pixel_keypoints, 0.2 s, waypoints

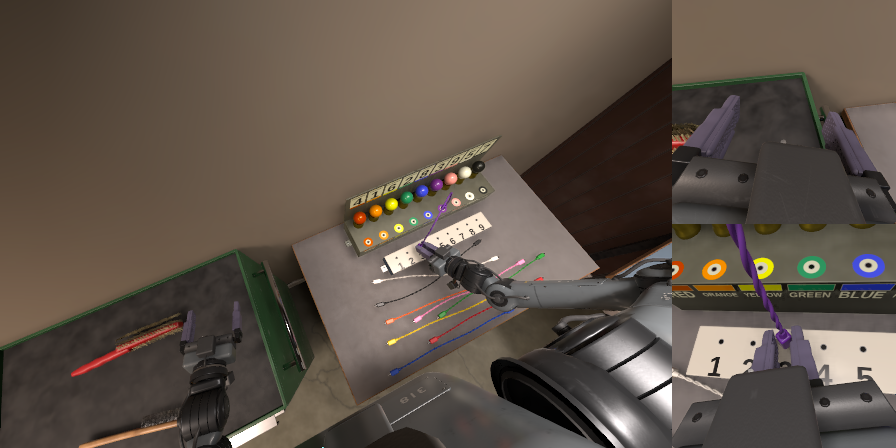R 310 84 860, -46 -36 81, 80 -56 21, 18. L -304 223 599, -27 -66 70, 96 -14 25, 94. Base. Head -25 68. Camera 904, 0 -37 -93

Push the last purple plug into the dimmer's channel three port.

R611560508582537509586533505 L374707499403623500354638501 E501500
